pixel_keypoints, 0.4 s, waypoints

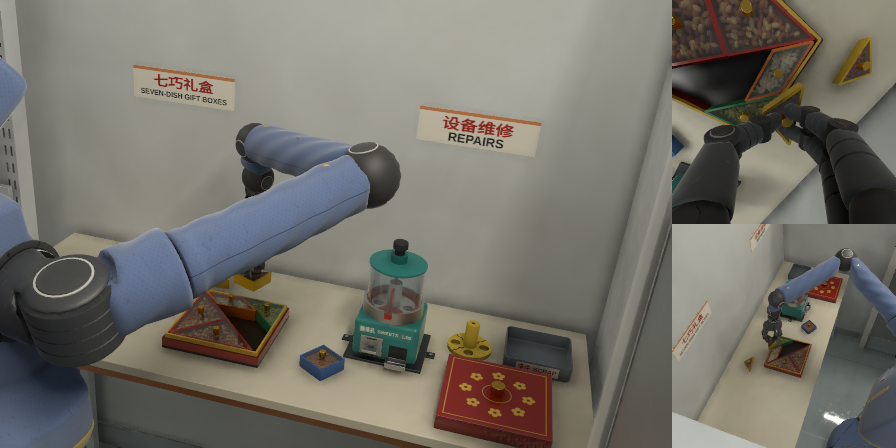R -211 113 1867, -10 85 51, -27 -52 81, 1, tips 0 -14 176, 15 9 178, -15 11 178. Base. Camera 1012, 8 -91 -41

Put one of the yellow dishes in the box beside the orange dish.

R399533461399596463401591461t500505498i500497499m500496499 B500500500
